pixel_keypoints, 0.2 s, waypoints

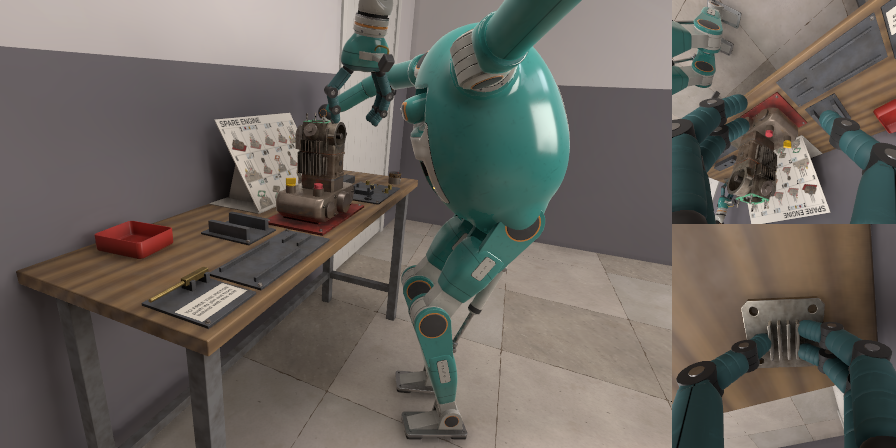R -51 -258 1811, -4 94 33, -75 -25 62, 22, tips 0 -20 145, 12 20 146, -12 19 146. L 37 -210 786, -14 83 54, -92 10 -39, 63, tips 0 41 145, 12 -39 147, -12 -39 147. Base. Camera 1063, 4 -94 -33

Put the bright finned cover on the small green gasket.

R489350471490392474485391468t500512495i500490497m500491497 L529240499498337498538338501t500500500i500499500m500500500 B500500500
